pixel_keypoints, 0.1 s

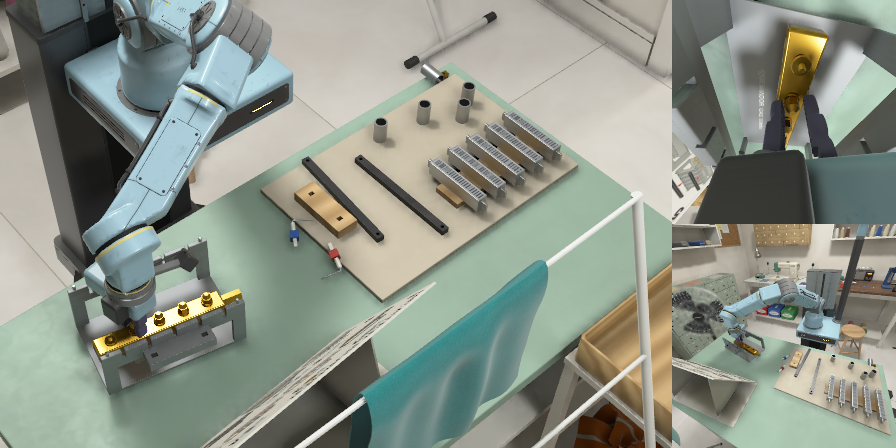R -285 148 1612, -3 66 75, -77 -49 40, 20. Camera 1369, 3 -66 -75

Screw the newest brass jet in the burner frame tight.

R296570502318651505291643498
